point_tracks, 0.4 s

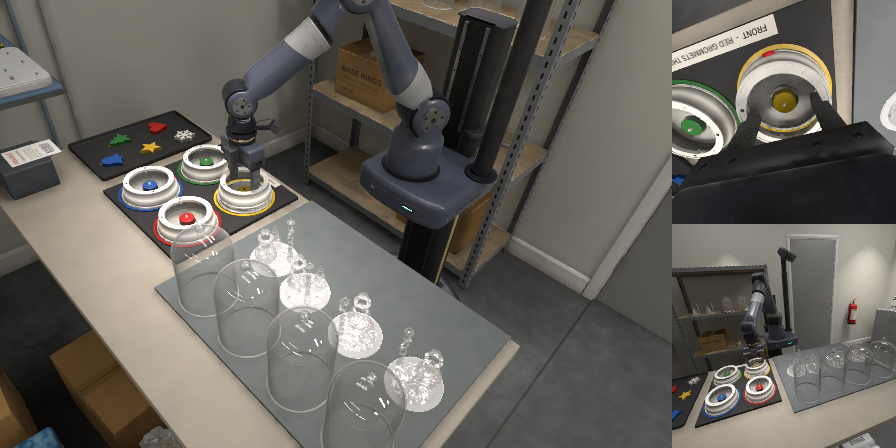R -229 -106 1169, -8 75 65, 72 50 -48, 72. Base. Camera 763, 8 -75 -65
0: (241.0, 138.9, 1.091)
1: (231.9, 172.5, 1.191)
2: (255.2, 189.2, 1.147)
base: (0.000, 0.000, 0.000)

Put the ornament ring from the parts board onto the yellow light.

0: (240.1, 140.3, 1.091)
1: (230.2, 173.1, 1.194)
2: (255.3, 191.2, 1.146)
